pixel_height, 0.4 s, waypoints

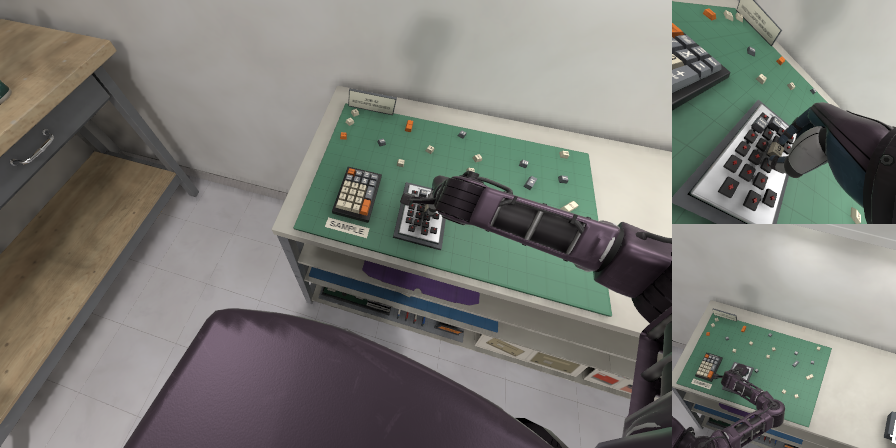R 213 540 326, 0 100 0, 32 0 95, 11, tips 13 22 104, 13 55 105, 5 36 59, -8 34 52, -18 34 47. Base. Camera 587, 0 89 46, 100 0 0

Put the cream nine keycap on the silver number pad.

R431204053498500501501t500500500i500501500m500500501r500500501l500499502 B500500500
